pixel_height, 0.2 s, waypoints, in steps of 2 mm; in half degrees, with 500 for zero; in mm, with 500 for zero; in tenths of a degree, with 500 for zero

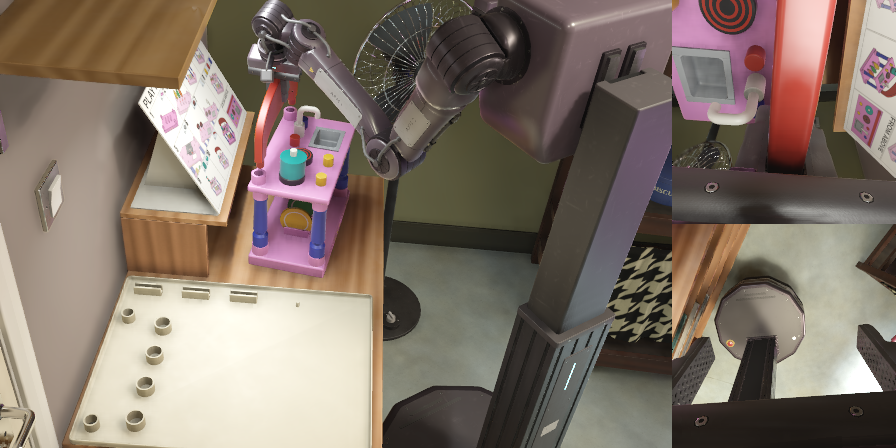R 405 774 1620, 0 100 0, 85 0 53, 110. L -66 869 1506, 6 95 29, -98 0 21, 18. Base. Camera 1995, 4 63 77, 100 -7 0

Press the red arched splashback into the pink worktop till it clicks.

R490044610500500500500 L277094563500500500490 B500500500
